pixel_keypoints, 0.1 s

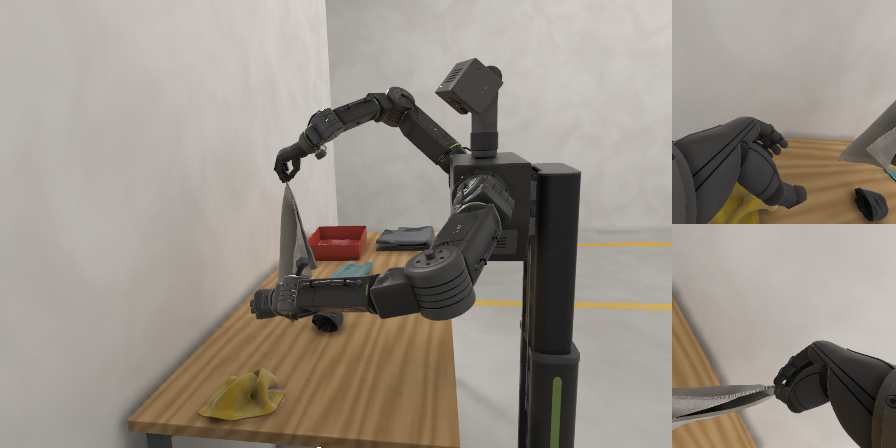R -139 -129 1392, -11 78 61, -99 -13 -2, 0, tips 13 38 102, 18 48 105, 3 46 104, -11 44 103, -23 45 92. L -134 178 1125, 19 29 94, 98 -1 -20, 52, tips 12 -7 104, 18 -72 105, 3 -71 105, -11 -71 102, -23 -74 92. Base. Camera 676, -6 -97 -22

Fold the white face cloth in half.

R453376500t502507497i499492497m500500500r500500500l500500500 L423602500457614499425613501t500499500i500500500m500501500r500501500l500500500 B500500500
